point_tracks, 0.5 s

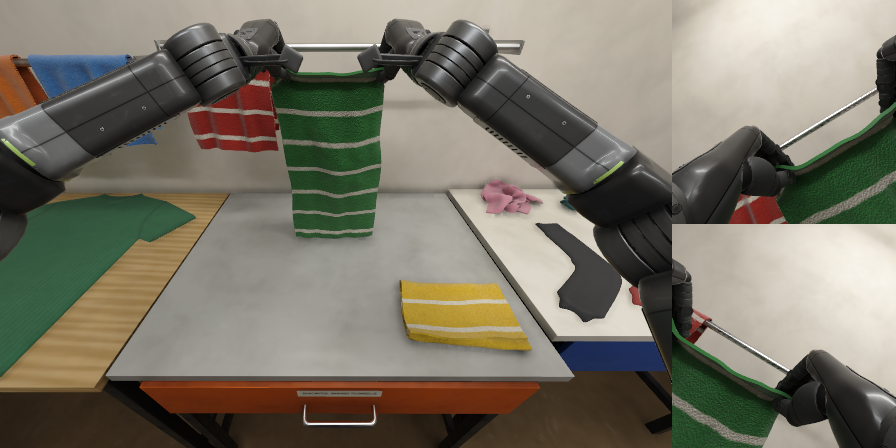R 90 -304 489, -19 -3 98, -5 -100 -4, 0, tips 16 36 125, 22 50 126, 4 48 126, -13 47 122, -28 88 110. L -102 -305 489, 20 -3 98, -5 100 4, 0, tips 17 -40 125, 22 -52 126, 3 -47 126, -13 -47 122, -28 -49 109. Base. Head 0 30. Camera 683, 0 -80 -60
0: (409.7, 24.3, 0.371)
1: (380.3, 75.5, 0.489)
2: (379.9, 65.2, 0.488)
3: (0.016, 0.036, 0.125)
4: (0.022, 0.050, 0.126)
5: (0.004, 0.048, 0.126)
6: (-0.013, 0.047, 0.122)
7: (-0.028, 0.088, 0.110)
10: (251.9, 24.7, 0.372)
11: (283.8, 75.4, 0.490)
12: (284.2, 65.1, 0.489)
13: (0.017, -0.040, 0.125)
14: (0.022, -0.052, 0.126)
15: (0.003, -0.047, 0.126)
16: (-0.013, -0.047, 0.122)
17: (-0.028, -0.049, 0.109)
base: (0.000, 0.000, 0.000)
head: (0.001, 0.520)

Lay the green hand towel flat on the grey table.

0: (413.6, 53.2, 0.352)
1: (382.2, 106.0, 0.468)
2: (381.6, 95.6, 0.470)
3: (0.021, 0.077, 0.102)
4: (0.018, 0.026, 0.113)
5: (0.005, 0.036, 0.119)
10: (247.3, 53.4, 0.353)
11: (281.5, 105.6, 0.470)
12: (282.2, 95.6, 0.471)
13: (0.021, -0.082, 0.101)
14: (0.019, -0.029, 0.114)
15: (0.005, -0.036, 0.119)
17: (-0.027, -0.049, 0.109)
